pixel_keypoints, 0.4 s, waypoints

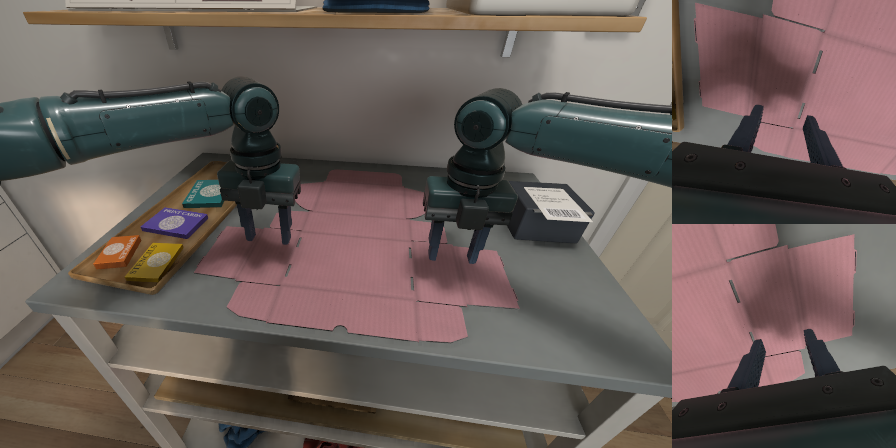R 184 45 498, 1 81 58, 99 7 -12, 49. L -114 17 530, -1 82 58, 99 9 -11, 51. Base. Head 8 36. Camera 1216, 0 -81 -59

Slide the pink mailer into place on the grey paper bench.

R616466603593553584611556595 L426440595447529588421525582 B500500500
